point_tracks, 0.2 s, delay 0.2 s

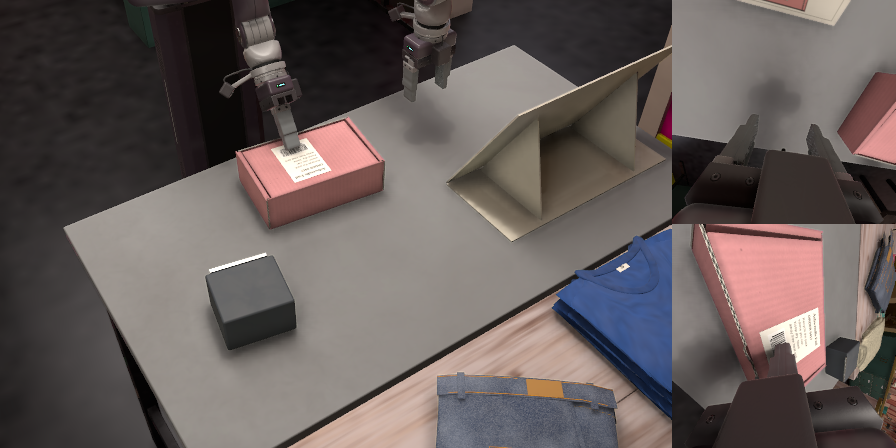R -86 -158 1487, 30 94 13, 33 2 -94, 0. L 181 -277 1556, 0 71 71, -83 40 -39, 70. Base. Camera 1029, -1 -71 -71
0: (271.1, 81.5, 1.472)
1: (289.0, 142.0, 1.496)
2: (291.9, 141.1, 1.478)
10: (429.5, 34.0, 1.471)
11: (407.0, 93.5, 1.538)
12: (441.7, 78.9, 1.573)
base: (0.000, 0.000, 0.000)

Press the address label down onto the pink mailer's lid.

0: (270.9, 79.1, 1.466)
1: (288.9, 139.8, 1.492)
2: (291.8, 139.0, 1.473)
10: (429.7, 34.3, 1.471)
11: (407.1, 93.8, 1.538)
12: (441.9, 79.2, 1.573)
